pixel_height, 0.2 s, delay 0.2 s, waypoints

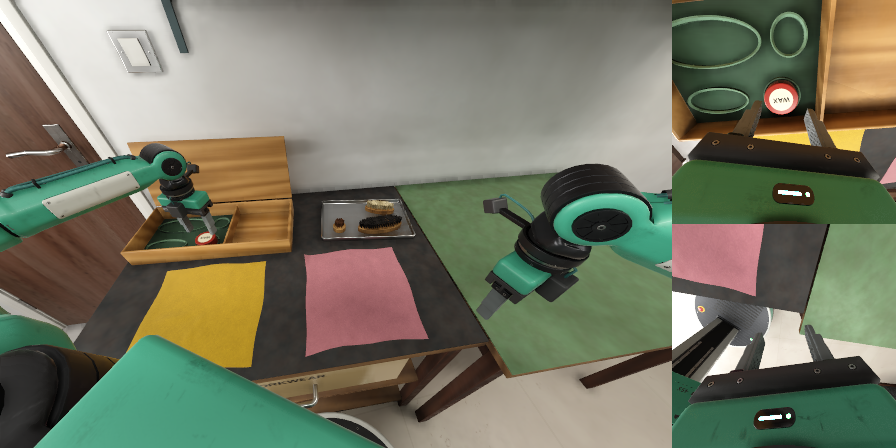R 280 361 201, 0 100 -1, 88 0 48, 60. L -392 449 481, 1 100 0, 99 -1 -15, 64. Camera 523, 0 67 74, 100 0 0

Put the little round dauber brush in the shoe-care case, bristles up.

R498301162 L220214114500500500499
